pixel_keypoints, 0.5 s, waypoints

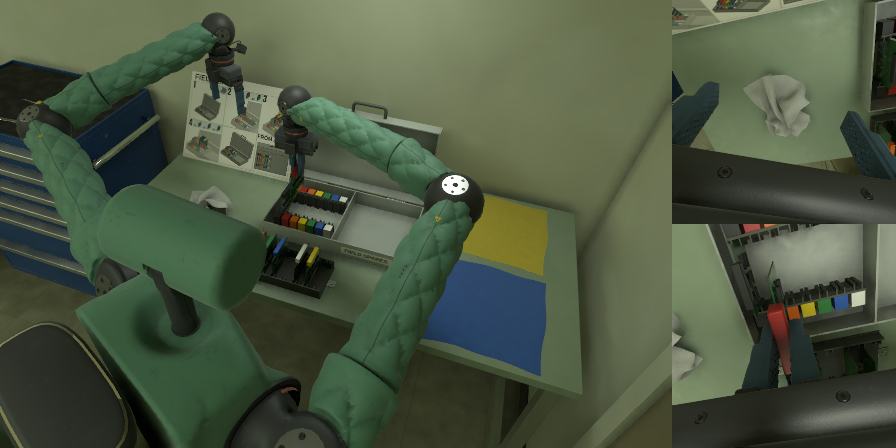R -110 -156 1317, -3 73 68, 94 25 -23, 11. L -319 -361 1365, -3 73 68, 72 49 -49, 110. Base. Camera 1835, 3 -73 -68

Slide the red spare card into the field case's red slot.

R457376543455427539462428541 L387259500406329500379306500
